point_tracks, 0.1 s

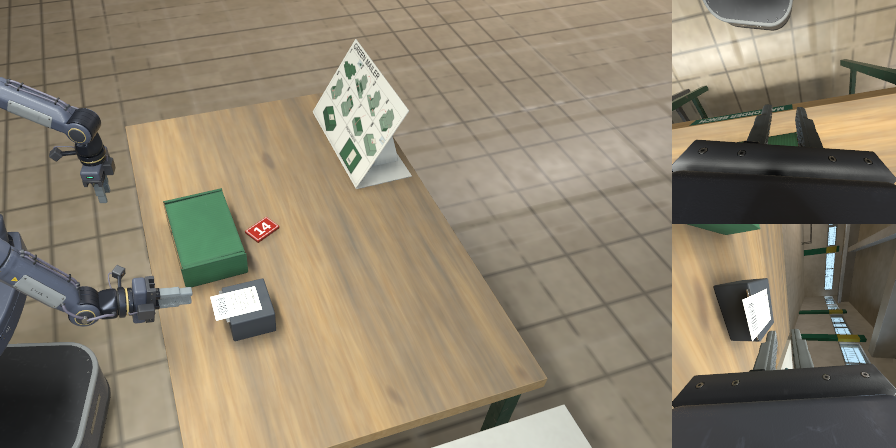R -350 169 1497, 92 -6 38, 22 -72 -65, 18. L -622 -81 1716, -3 70 71, -6 -71 70, 30. Base. Camera 1350, 3 -70 -72
0: (132.2, 300.4, 1.451)
1: (185.1, 300.2, 1.510)
2: (186.2, 289.6, 1.485)
10: (92.7, 158.1, 1.630)
11: (105.2, 186.4, 1.733)
12: (101.6, 199.1, 1.698)
base: (0.000, 0.000, 0.000)

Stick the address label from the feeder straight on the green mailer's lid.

0: (131.9, 300.8, 1.453)
1: (184.7, 301.0, 1.512)
2: (185.9, 289.6, 1.485)
10: (92.0, 157.9, 1.630)
11: (104.6, 186.2, 1.733)
12: (100.9, 198.9, 1.698)
